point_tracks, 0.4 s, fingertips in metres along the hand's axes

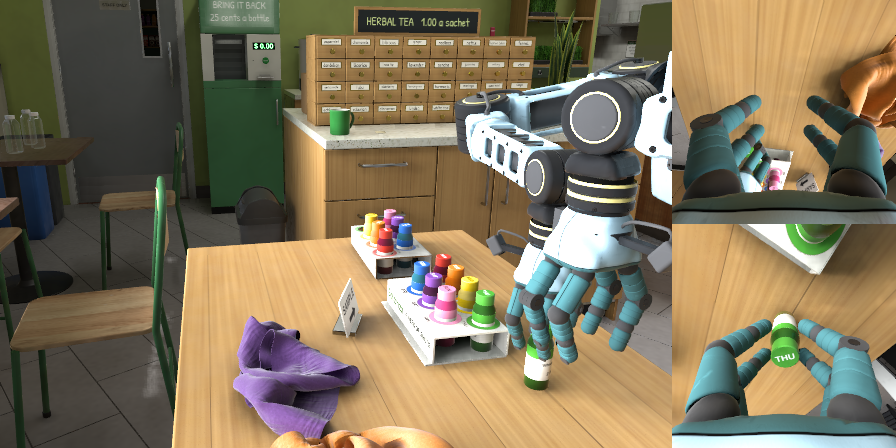R 272 153 754, 0 96 29, 74 -19 64, 26, tips 19 -20 131, 19 23 131, -19 22 131, -19 -22 131. L 247 113 575, 0 96 29, -93 10 -36, 46, tips 19 31 131, 19 -31 131, -19 -31 131, -19 31 131. Base. Camera 436, 0 -96 -29
0: (550.0, 253.2, 0.718)
1: (530.5, 343.7, 0.739)
2: (548.3, 332.4, 0.769)
3 thumb: (0.019, -0.020, 0.131)
4 index: (0.019, 0.023, 0.131)
5 middle: (-0.019, 0.022, 0.131)
6 ring: (-0.019, -0.022, 0.131)
10: (595.4, 221.0, 0.540)
11: (553.2, 340.1, 0.563)
12: (603.8, 328.7, 0.587)
13 thumb: (0.019, 0.031, 0.131)
14 index: (0.019, -0.031, 0.131)
15 middle: (-0.019, -0.031, 0.131)
16 ring: (-0.019, 0.031, 0.131)
base: (0.000, 0.000, 0.000)

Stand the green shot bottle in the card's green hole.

0: (550.2, 256.5, 0.720)
1: (533.8, 344.7, 0.746)
2: (545.3, 337.5, 0.765)
3 thumb: (0.019, -0.010, 0.131)
4 index: (0.019, 0.015, 0.131)
5 middle: (-0.019, 0.015, 0.131)
6 ring: (-0.019, -0.015, 0.131)
10: (595.3, 221.1, 0.540)
11: (553.3, 340.1, 0.563)
12: (603.6, 328.8, 0.586)
